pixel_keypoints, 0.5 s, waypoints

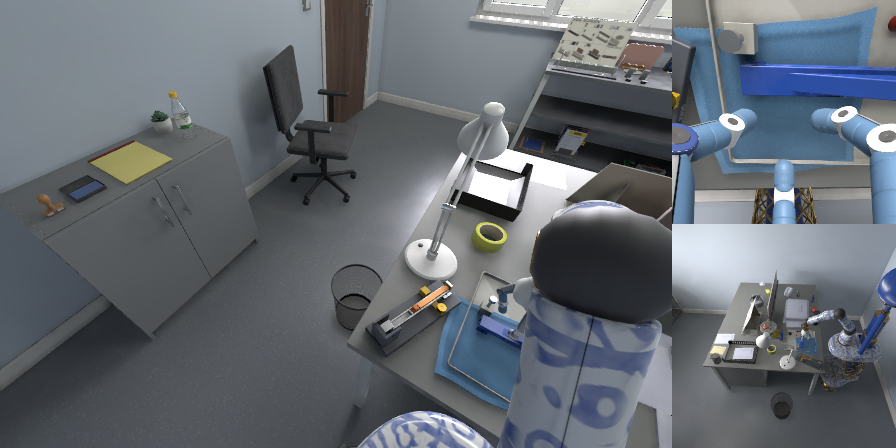R 421 226 670, 1 71 70, 46 62 -63, 49, tips 0 -32 147, 28 16 146, -28 16 146. Base. Head 31 46. Camera 764, 0 -70 -72

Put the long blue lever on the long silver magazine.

R727616478694633488702679474t500500500i500500500m500500500 B500500500
